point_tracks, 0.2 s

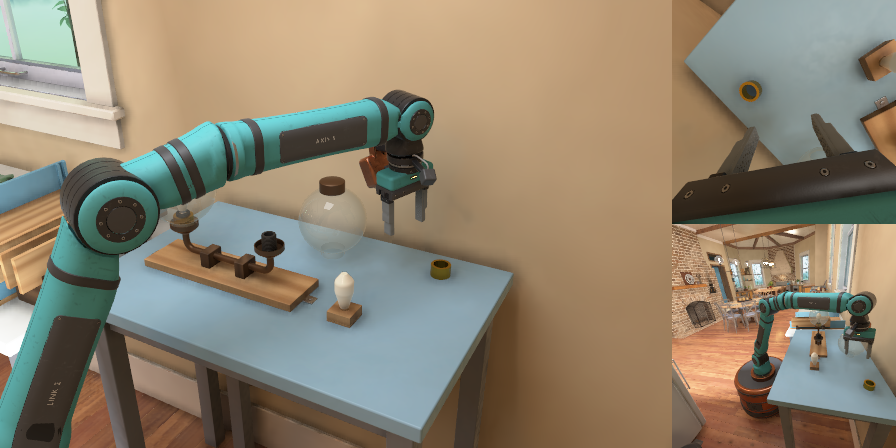R 140 -5 1282, 5 87 48, -79 33 -51, 74. Base. Camera 698, -1 -90 -44
0: (404.1, 166.1, 1.225)
1: (420.7, 213.1, 1.306)
2: (386.6, 228.3, 1.258)
base: (0.000, 0.000, 0.000)

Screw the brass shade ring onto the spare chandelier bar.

0: (433.0, 176.7, 1.250)
1: (443.2, 223.6, 1.333)
2: (415.5, 238.7, 1.273)
